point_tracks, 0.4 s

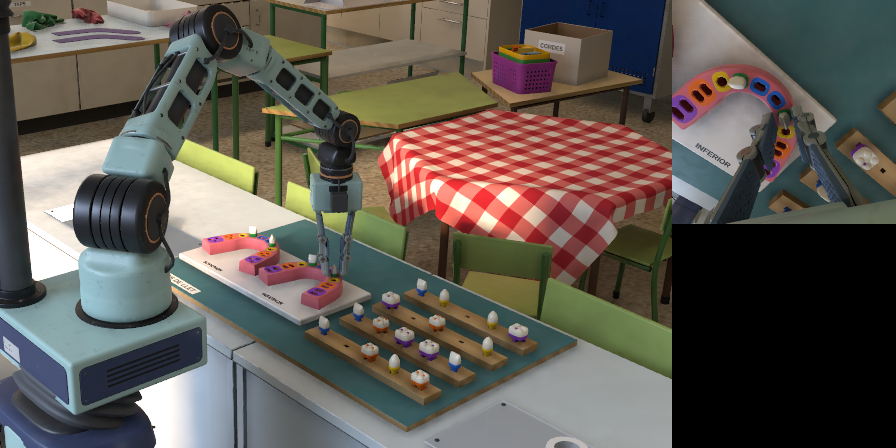R -3 79 1981, -2 93 36, 99 -3 14, 21. Base. Camera 882, 2 -93 -37
0: (334.6, 206.3, 1.938)
1: (323.0, 263.5, 1.979)
2: (343.7, 262.8, 1.984)
base: (0.000, 0.000, 0.000)

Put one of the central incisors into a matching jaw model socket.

0: (335.0, 199.5, 1.932)
1: (321.6, 257.1, 1.972)
2: (345.9, 256.3, 1.979)
